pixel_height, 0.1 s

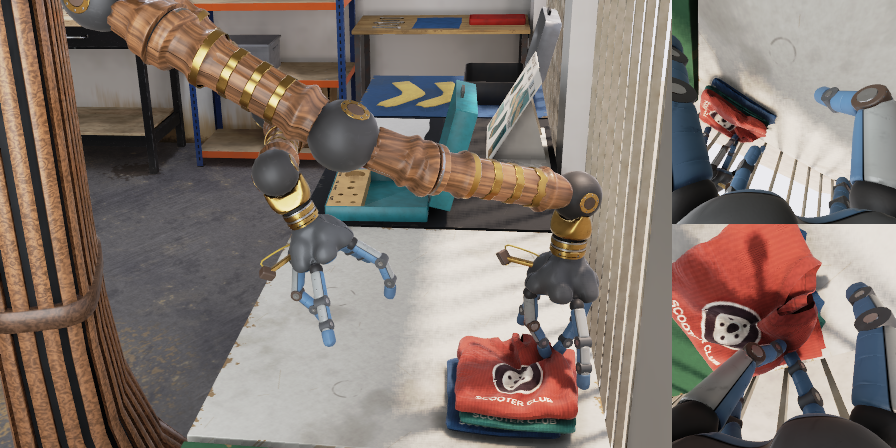R 350 825 1369, -10 99 -4, 96 11 24, 0, tips 0 -9 181, 115 0 177, 1 11 183, -115 0 177. L 7 766 1447, 46 88 -6, -85 46 26, 119, tips 0 69 179, 146 0 157, 0 -70 178, -146 0 158. Base. Camera 911, -1 39 92, 100 3 0

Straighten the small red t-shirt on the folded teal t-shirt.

R555345088500508495500t500536473i500500500m500448457r500500500 L354302145500500500501t500500500i500500500m500500500r500500500 B500500500
